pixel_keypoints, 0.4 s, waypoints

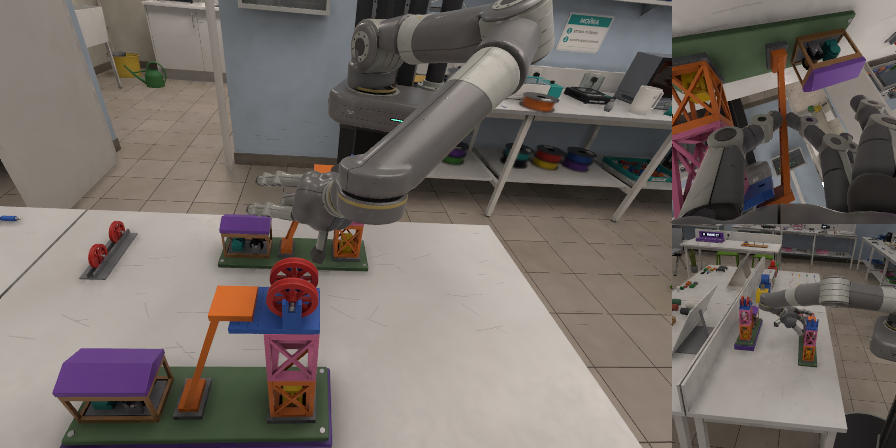R -67 -27 672, -41 7 91, -88 -30 -37, 1, tips 0 -14 175, 30 95 176, 0 10 178, -30 95 176. Camera 521, 8 -80 -59

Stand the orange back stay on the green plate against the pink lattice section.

R488470500469481499463478502t500525487i500500500m500462476r500500499
